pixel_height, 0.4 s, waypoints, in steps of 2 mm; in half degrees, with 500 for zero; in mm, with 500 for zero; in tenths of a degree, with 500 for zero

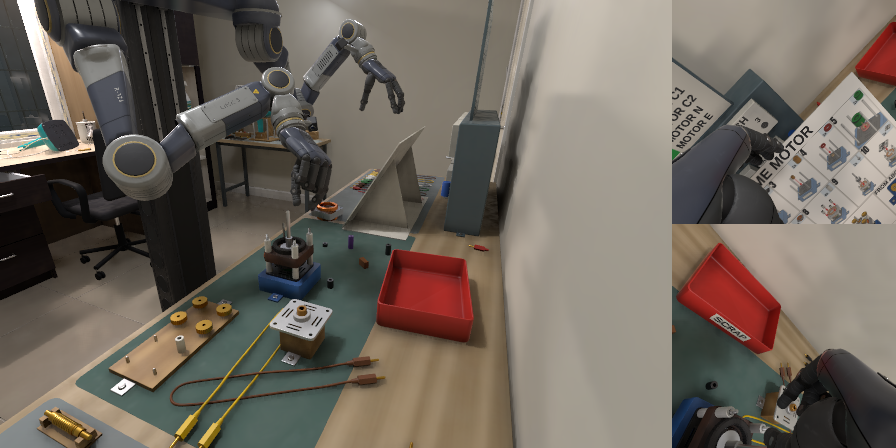R -58 217 630, -19 94 -28, 83 1 -55, 11, tips 15 28 124, 15 65 126, 6 43 74, -10 40 66, -22 39 60. L 131 69 1077, 0 100 0, -81 0 58, 96, tips 15 12 123, 21 -106 124, 4 -106 125, -13 -107 122, -28 -104 102. Base. Camera 1202, 1 39 92, 100 -2 0

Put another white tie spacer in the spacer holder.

R309221469500501499501t500500500i500500500m500500500r500500500l500500500 L378107567500500500500 B500500500
